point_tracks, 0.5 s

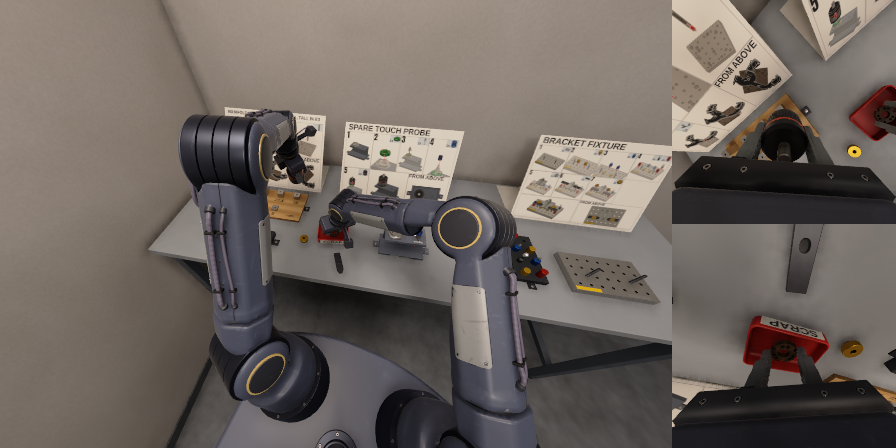R -8 22 799, -14 32 94, -93 29 -24, 36. L -140 -174 771, 1 32 95, 55 79 -27, 52. Base. Camera 666, 0 -64 -77
0: (338.1, 217.7, 0.686)
1: (340.1, 226.9, 0.806)
2: (325.6, 231.6, 0.792)
10: (287.2, 150.5, 0.658)
11: (299.7, 180.1, 0.762)
12: (289.2, 164.8, 0.781)
base: (0.000, 0.000, 0.000)

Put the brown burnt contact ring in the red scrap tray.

0: (338.0, 220.4, 0.696)
1: (341.9, 228.5, 0.817)
2: (323.5, 234.3, 0.800)
10: (287.2, 150.5, 0.657)
11: (298.9, 178.9, 0.762)
12: (290.0, 165.9, 0.779)
